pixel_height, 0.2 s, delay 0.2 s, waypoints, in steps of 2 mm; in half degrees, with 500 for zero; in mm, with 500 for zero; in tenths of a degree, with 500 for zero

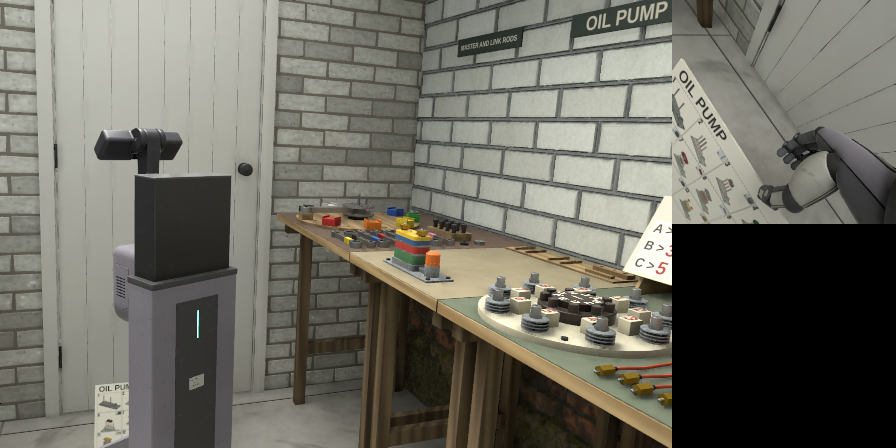R -610 891 2015, 10 96 -27, -47 29 84, 40, tips 13 13 104, 18 65 105, 3 66 105, -10 66 102. Base. Camera 1203, 1 16 99, 100 -6 0

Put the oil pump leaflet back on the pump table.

R156366153500500500489t500509500i500491500m500492500r500491500 B500500501
